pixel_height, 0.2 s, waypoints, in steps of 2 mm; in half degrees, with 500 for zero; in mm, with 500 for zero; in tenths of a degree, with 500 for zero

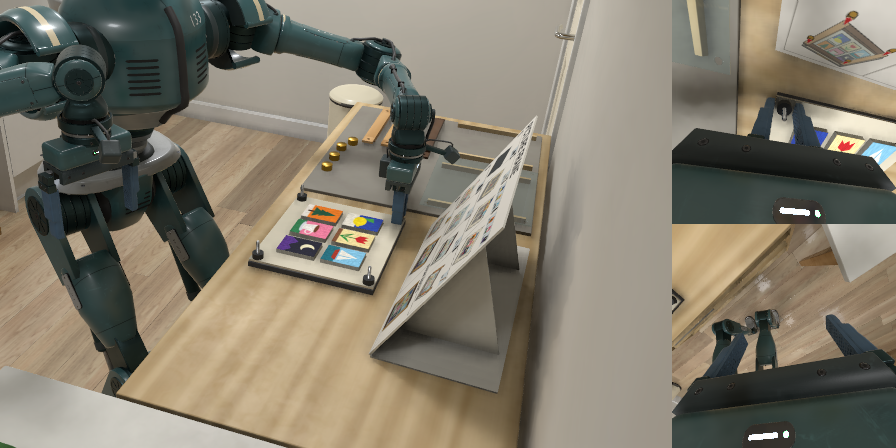R -308 529 889, 0 100 -1, -65 -1 -76, 110. L 170 674 1206, 1 100 0, -28 0 -96, 27. Base. Camera 1504, 4 51 86, 100 -7 0

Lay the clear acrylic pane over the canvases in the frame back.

R122213483498503494490 L400200428500500500500 B500500500
